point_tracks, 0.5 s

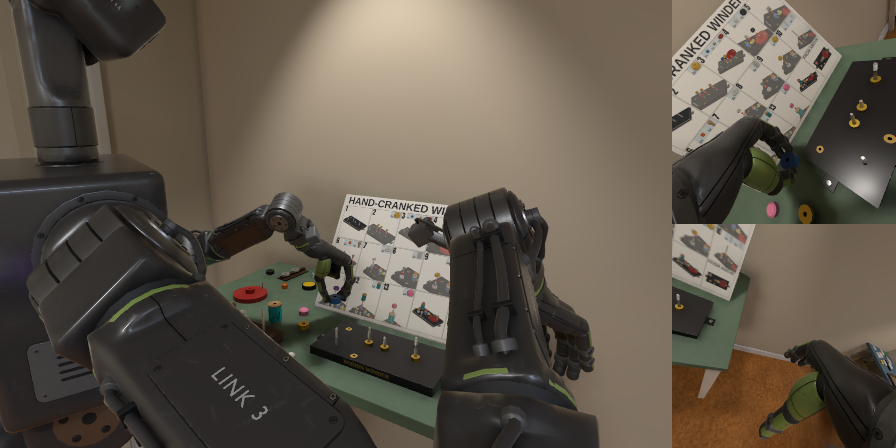R 217 179 499, 0 97 24, 84 -13 52, 96, tips 15 -12 123, 21 106 124, 4 106 125, -13 107 122, -28 104 102. L -3 157 944, 1 97 24, -90 11 -43, 20, tips 15 -28 124, 24 -64 126, 6 -63 125, -10 -43 56, -22 -41 51. Base. Camera 1264, -1 -97 -24
0: (531.6, 279.5, 0.470)
1: (487.8, 392.7, 0.468)
2: (549.2, 361.0, 0.529)
3: (0.015, -0.012, 0.123)
4: (0.021, 0.106, 0.124)
5: (0.004, 0.106, 0.125)
6: (-0.013, 0.107, 0.122)
7: (-0.028, 0.104, 0.102)
10: (333.3, 242.1, 0.915)
11: (325.5, 295.9, 0.936)
12: (341.9, 292.5, 0.953)
13: (0.015, -0.028, 0.124)
14: (0.024, -0.064, 0.126)
15: (0.006, -0.063, 0.125)
16: (-0.010, -0.043, 0.056)
17: (-0.022, -0.041, 0.051)
base: (0.000, 0.000, 0.000)

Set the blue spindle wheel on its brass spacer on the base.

0: (532.2, 279.7, 0.469)
1: (488.3, 392.9, 0.468)
2: (549.7, 361.2, 0.529)
10: (365.0, 252.7, 0.823)
11: (358.9, 311.4, 0.846)
12: (370.0, 308.8, 0.857)
13: (0.016, -0.042, 0.121)
14: (0.022, -0.055, 0.124)
15: (0.006, -0.057, 0.123)
16: (-0.011, -0.043, 0.055)
17: (-0.021, -0.041, 0.051)
